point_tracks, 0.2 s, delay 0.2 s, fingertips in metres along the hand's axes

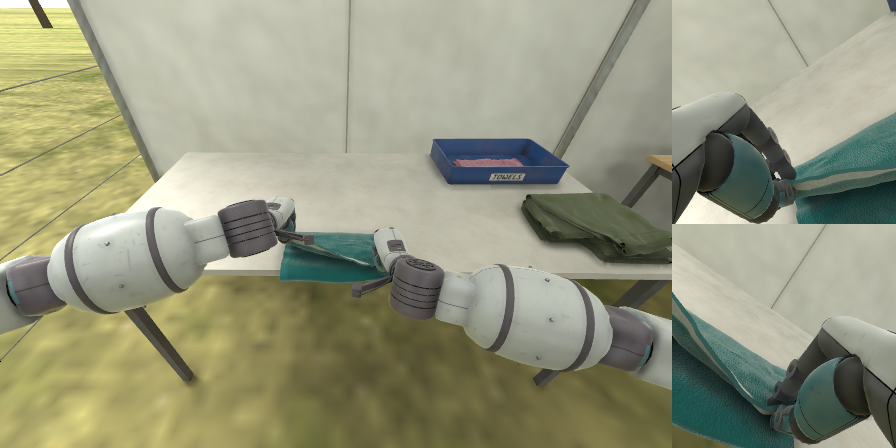R 117 95 713, 1 42 91, 1 -91 42, 0, tips 21 48 154, 32 63 155, 6 61 154. L -125 31 704, 0 55 84, 0 84 -55, 0, tips 22 -52 152, 29 -71 154, 6 -67 153. Base. Head 0 39. Camera 555, 0 -78 -63
0: (387.4, 243.2, 0.604)
1: (379.9, 263.0, 0.708)
2: (379.5, 255.6, 0.717)
3 thumb: (0.021, 0.048, 0.154)
4 index: (0.032, 0.063, 0.155)
5 middle: (0.006, 0.061, 0.154)
10: (278.7, 207.6, 0.604)
11: (286.3, 238.4, 0.699)
12: (287.1, 231.7, 0.710)
13 thumb: (0.022, -0.052, 0.152)
14 index: (0.029, -0.071, 0.154)
15 middle: (0.006, -0.067, 0.153)
base: (0.000, 0.000, 0.000)
head: (0.001, 0.681)

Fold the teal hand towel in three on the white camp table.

0: (387.7, 239.4, 0.600)
1: (380.1, 259.8, 0.705)
2: (379.7, 252.5, 0.713)
3 thumb: (0.025, 0.076, 0.143)
4 index: (0.028, 0.044, 0.147)
5 middle: (0.007, 0.054, 0.151)
10: (278.6, 206.7, 0.603)
11: (286.3, 237.3, 0.699)
12: (287.1, 230.6, 0.710)
13 thumb: (0.024, -0.071, 0.144)
14 index: (0.029, -0.055, 0.148)
15 middle: (0.006, -0.064, 0.151)
